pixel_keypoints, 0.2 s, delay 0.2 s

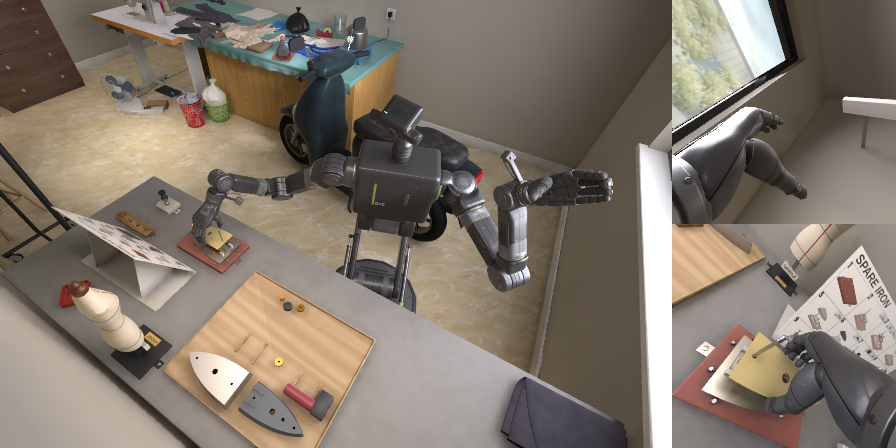R -482 39 1283, -12 64 76, -51 62 -60, 72, tips 15 3 124, 21 90 125, 5 89 126, -13 83 122, -26 83 111. L 457 -70 657, -46 25 -85, -81 26 52, 96, tips 15 12 123, 21 -106 124, 4 -106 125, -13 -107 122, -28 -104 102. Base. Camera 1088, 3 -67 -74

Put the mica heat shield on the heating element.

R371486507383506503369526510t501518500i500489500m500495500r500499500l499502498 L721433500695459500763431500 B500500500
